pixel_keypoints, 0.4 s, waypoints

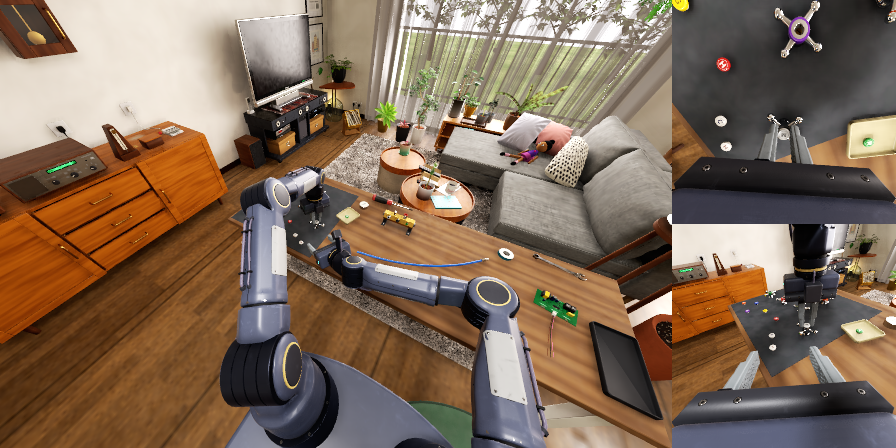R -56 66 803, -47 -30 83, 86 -36 36, 72. L -86 -18 970, -2 69 72, 86 -36 36, 17. Camera 736, 2 -69 -72

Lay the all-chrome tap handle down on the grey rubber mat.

R499547500472534500495519501 L478462504484490507473497502
